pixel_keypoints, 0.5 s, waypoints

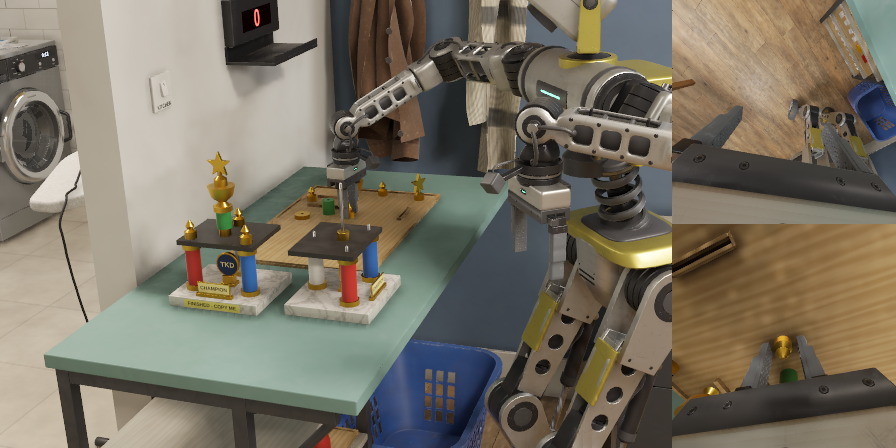R 30 -33 2372, 5 94 34, -48 32 -82, 36. L 302 49 1490, 5 94 34, -26 -31 91, 110. Base. Camera 793, -5 -94 -34

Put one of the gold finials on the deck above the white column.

R509406500514476494510481506 L701434500681526500720570500 B500500500
